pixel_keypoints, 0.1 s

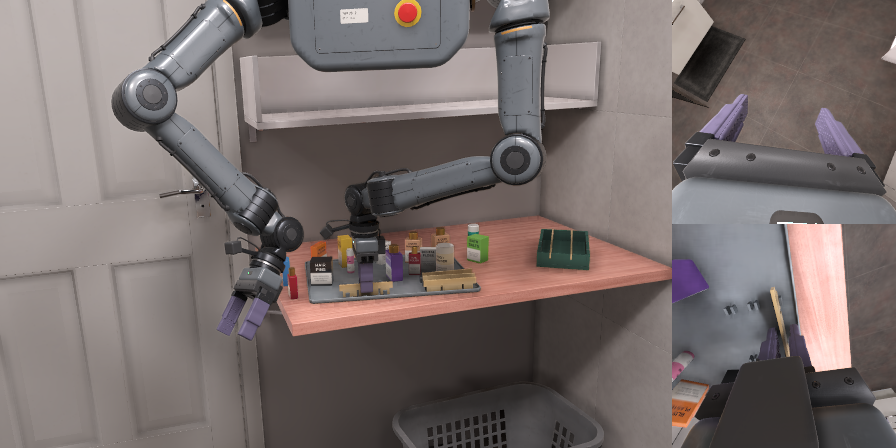R 70 143 1438, 4 97 26, 8 25 -96, 18. L -190 201 1169, -39 86 -32, -54 7 84, 94. Base. Camera 536, -4 -97 -25

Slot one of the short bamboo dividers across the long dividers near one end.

R527516500528585500530594500
